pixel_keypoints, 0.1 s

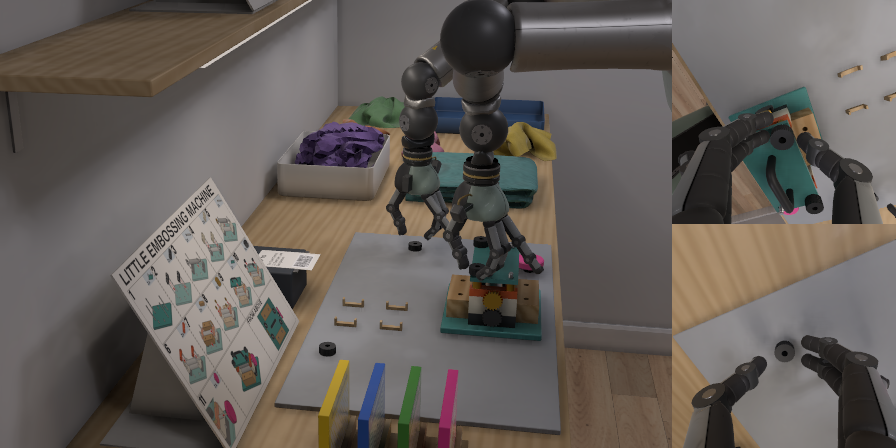R 165 12 1985, 0 94 35, 88 16 -44, 39, tips 0 -29 145, 23 28 146, 0 28 147, -23 100 131. L 236 66 1608, 0 94 35, -80 -21 56, 31, tips 0 24 144, 23 -21 146, 0 -24 146, -23 -100 131. Base. Camera 765, -1 -94 -35

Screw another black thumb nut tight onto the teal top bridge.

R579425500566504499589511501t500500500i500500500m500499500r500503497 L642457500625557493651560506t500496500i500504500m500504500r500498498 B500500500
